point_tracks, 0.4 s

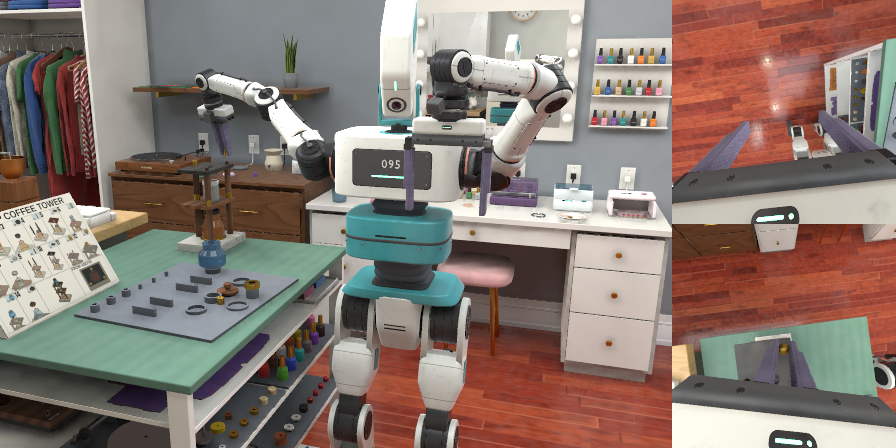R -386 -257 2256, 17 86 48, 82 15 -55, 19. L 210 -35 1226, 0 97 25, -95 -8 31, 128. Base. Camera 654, 0 -97 -25
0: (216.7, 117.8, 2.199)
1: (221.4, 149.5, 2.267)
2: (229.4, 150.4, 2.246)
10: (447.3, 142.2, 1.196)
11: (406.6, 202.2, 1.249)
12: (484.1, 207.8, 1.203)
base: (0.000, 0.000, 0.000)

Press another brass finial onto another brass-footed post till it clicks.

0: (216.9, 118.8, 2.200)
1: (223.5, 150.6, 2.263)
2: (227.6, 151.1, 2.252)
10: (447.2, 142.3, 1.196)
11: (406.6, 202.3, 1.249)
12: (484.0, 207.8, 1.203)
